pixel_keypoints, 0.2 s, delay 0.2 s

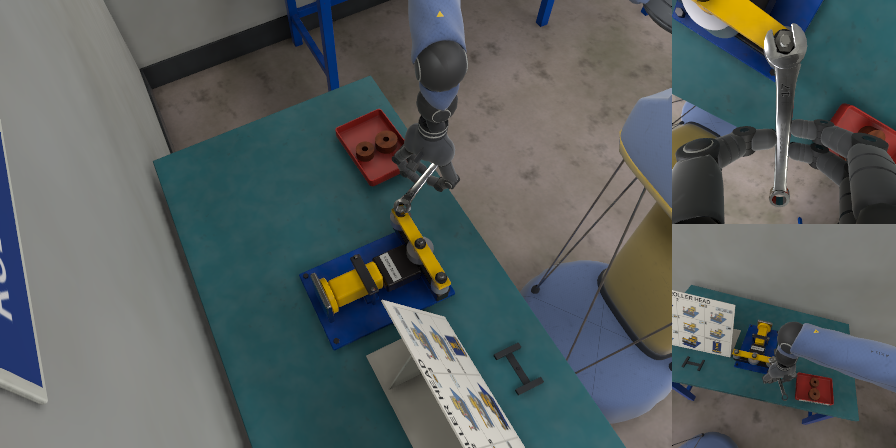R 202 -103 1287, 5 48 87, -79 -52 33, 12, tips 0 -19 159, 15 16 160, -15 15 160. Base. Camera 1182, -8 -51 -86

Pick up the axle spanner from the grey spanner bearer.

R608407481603455485599445484t500509496i500492496m500493497 B500500500
